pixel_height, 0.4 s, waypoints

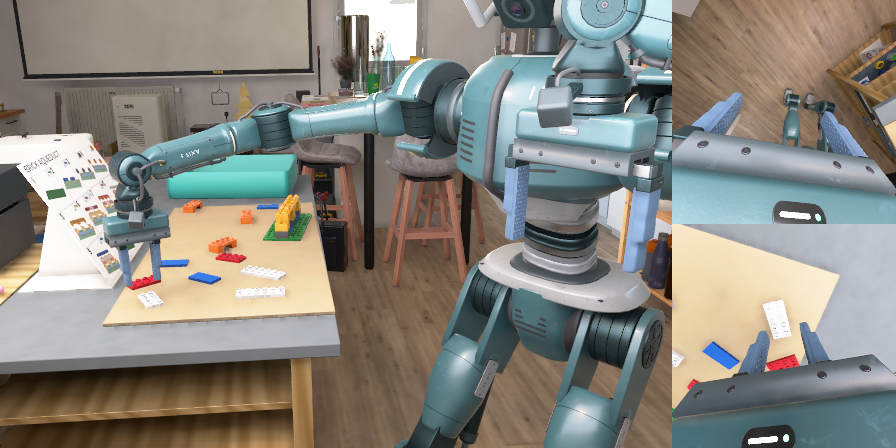R -377 425 1090, 0 100 -1, -84 0 -54, 44. L 218 185 548, -1 100 0, -64 -1 77, 110. Base. Camera 487, 0 29 96, 100 2 0

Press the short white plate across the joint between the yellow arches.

R147282046500499500500 L569240302500500499500 B500500500
